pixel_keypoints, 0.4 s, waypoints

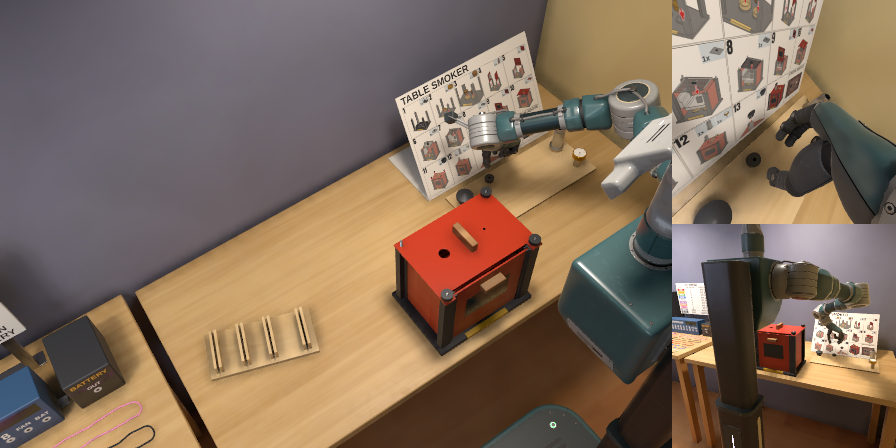R 407 -171 1774, 8 59 80, 62 -66 42, 36, tips 15 21 124, 24 72 125, 6 72 125, -10 40 66, -22 39 59. Base. Camera 1477, -9 -58 -81

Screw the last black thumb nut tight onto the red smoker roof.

R658370523644425523662406521t500500500i500500500m500500500r500501499l500500500 B500500500
